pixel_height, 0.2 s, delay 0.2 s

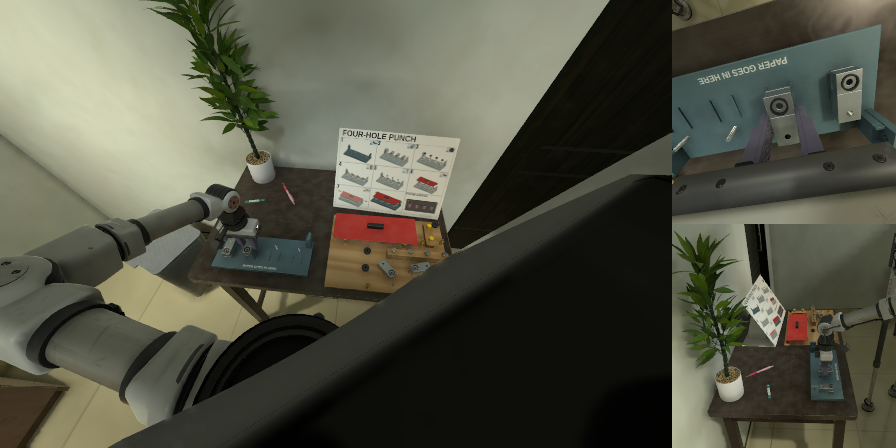R -290 642 397, 0 100 0, -99 0 11, 28. Camera 702, 0 80 60, 100 0 0

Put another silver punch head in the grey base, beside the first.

R249245050500500500492
